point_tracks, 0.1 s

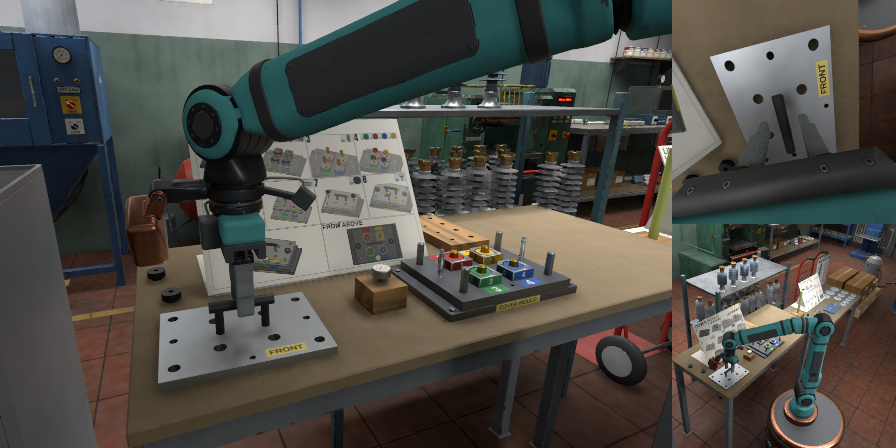R -123 97 549, -1 95 30, 37 28 -89, 41. Base. Camera 315, 1 -95 -30
0: (235.5, 208.5, 0.513)
1: (237.5, 287.2, 0.576)
2: (245.3, 307.4, 0.522)
base: (0.000, 0.000, 0.000)

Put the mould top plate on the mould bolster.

0: (236.2, 218.1, 0.516)
1: (238.1, 295.3, 0.579)
2: (245.9, 316.2, 0.525)
